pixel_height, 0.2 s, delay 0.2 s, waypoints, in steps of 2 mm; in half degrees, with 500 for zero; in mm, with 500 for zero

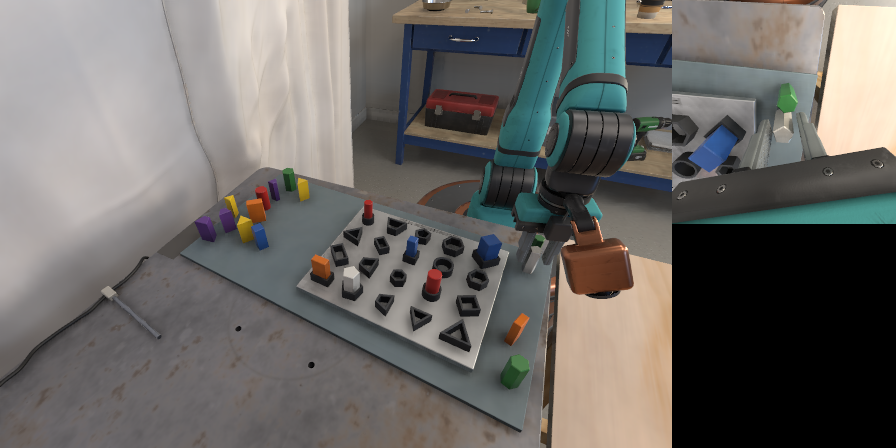R 333 465 425, 0 100 0, 98 0 -22, 32. Camera 1244, -4 65 75, 100 6 0

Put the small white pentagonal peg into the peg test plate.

R535252393499500500468
